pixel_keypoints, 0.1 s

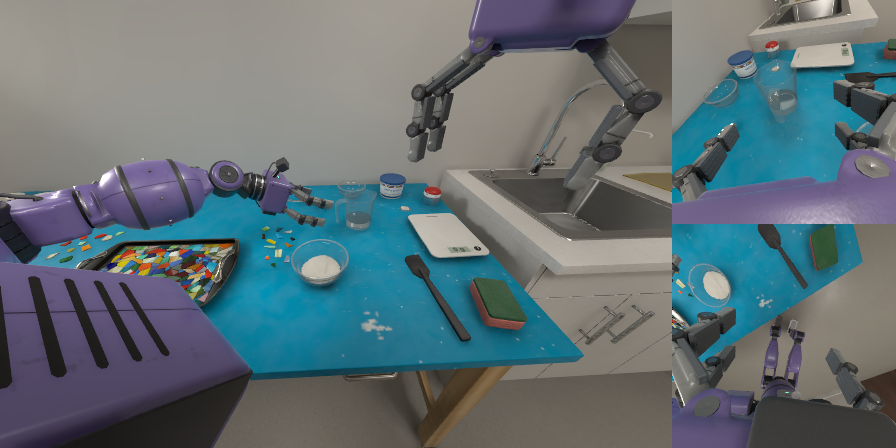R 165 -61 246, 0 82 57, 74 38 -55, 128. L -50 -62 647, 81 15 56, 42 52 -75, 128. Camera 439, 0 -82 -57

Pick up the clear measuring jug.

R706198500583394504741445494 L442454507489482531475457484
